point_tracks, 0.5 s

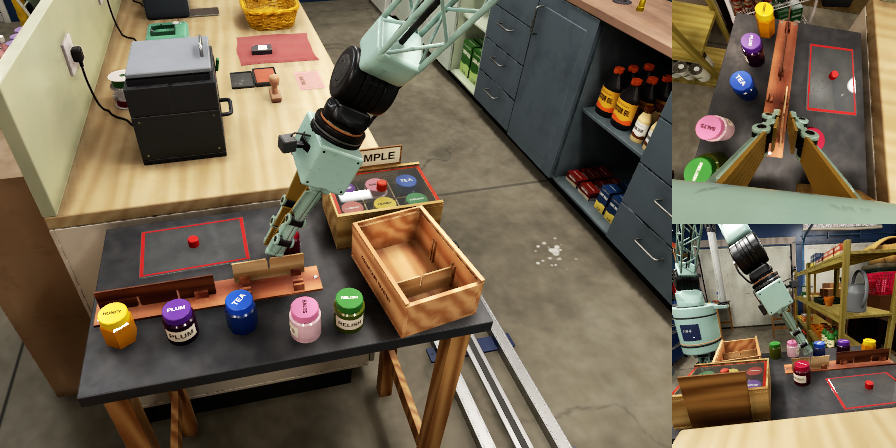R -110 31 959, -46 74 49, -22 -63 75, 16. Base. Camera 740, 0 -76 -64
0: (303.5, 189.8, 0.900)
1: (277.4, 245.9, 0.945)
2: (274.8, 233.3, 0.972)
base: (0.000, 0.000, 0.000)

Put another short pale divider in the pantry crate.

0: (297.9, 202.1, 0.915)
1: (272.4, 256.7, 0.961)
2: (270.0, 244.0, 0.988)
